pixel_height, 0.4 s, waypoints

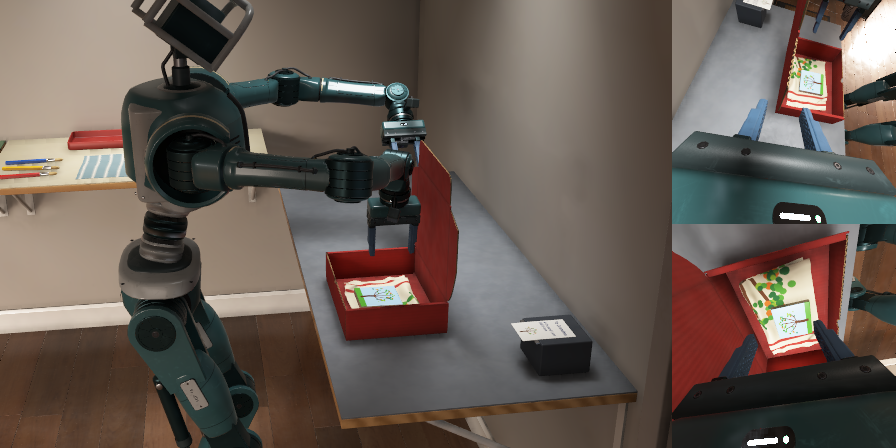R 120 817 1860, -2 99 14, -99 0 -15, 79. L 181 731 2194, 12 65 -75, -99 1 -15, 46. Base. Camera 996, 0 38 93, 100 1 0

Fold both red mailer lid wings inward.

R414245235549500508467 L408163265 B500500500
